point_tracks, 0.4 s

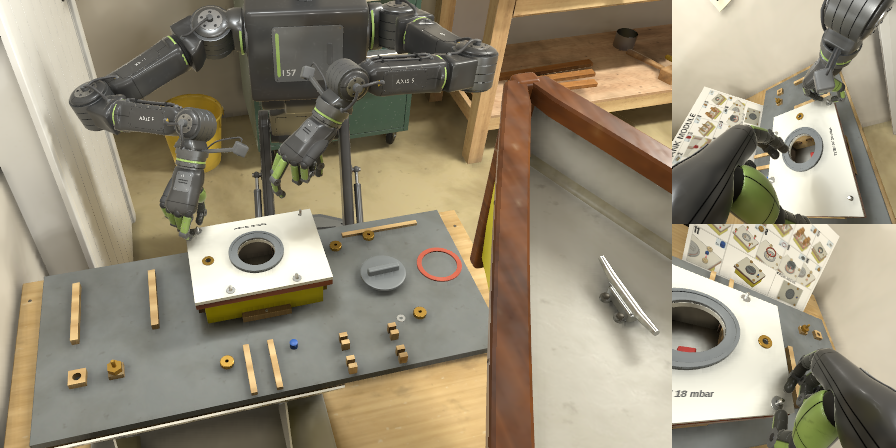R -295 14 1375, 0 72 69, -27 67 -70, 11, tips 17 28 107, 18 65 108, 6 44 67, -10 42 60, -22 40 55. L -72 -86 1291, -1 72 70, 80 -42 44, 78, tips 15 0 125, 24 -93 126, 7 -93 125, -10 -40 66, -21 -39 60. Base. Camera 1095, 1 -71 -70
0: (185.4, 186.2, 1.292)
1: (197.3, 224.8, 1.386)
2: (191.2, 234.8, 1.364)
3: (0.017, 0.028, 0.107)
4: (0.018, 0.065, 0.108)
5: (0.006, 0.044, 0.067)
6: (-0.010, 0.042, 0.060)
7: (-0.022, 0.040, 0.055)
10: (296.2, 129.5, 1.208)
11: (318.3, 169.8, 1.313)
12: (277.5, 189.1, 1.270)
13: (0.015, 0.000, 0.125)
14: (0.024, -0.093, 0.126)
15: (0.007, -0.093, 0.125)
16: (-0.010, -0.040, 0.066)
17: (-0.021, -0.039, 0.060)
base: (0.000, 0.000, 0.000)

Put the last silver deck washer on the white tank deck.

0: (184.3, 178.0, 1.278)
1: (196.4, 217.6, 1.372)
2: (190.2, 227.5, 1.351)
5: (0.006, 0.043, 0.074)
6: (-0.010, 0.040, 0.065)
7: (-0.022, 0.040, 0.058)
10: (296.2, 129.3, 1.208)
11: (318.3, 169.7, 1.313)
12: (277.5, 189.0, 1.270)
17: (-0.021, -0.039, 0.059)
base: (0.000, 0.000, -0.001)
